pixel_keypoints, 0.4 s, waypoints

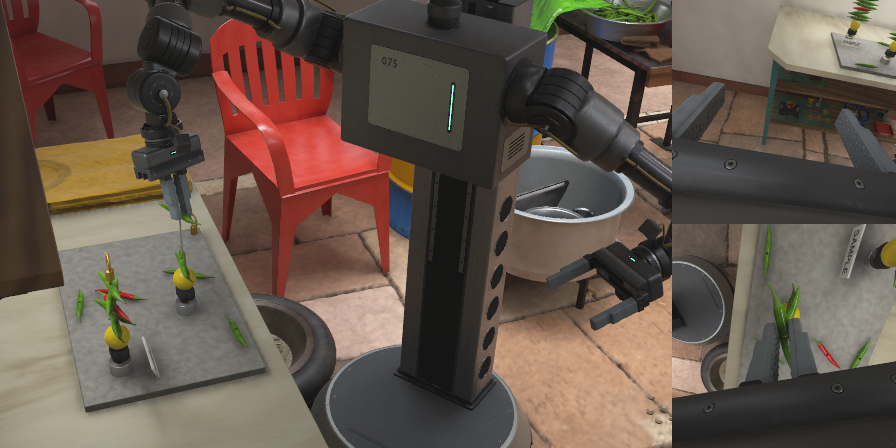R -265 -23 1602, 16 92 35, -70 35 -62, 11. L 371 119 1455, -89 42 -16, -36 -45 82, 110. Camera 1040, 2 -86 -52

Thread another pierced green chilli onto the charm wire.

R330396508352491507339499509 L803563499714582500761646500
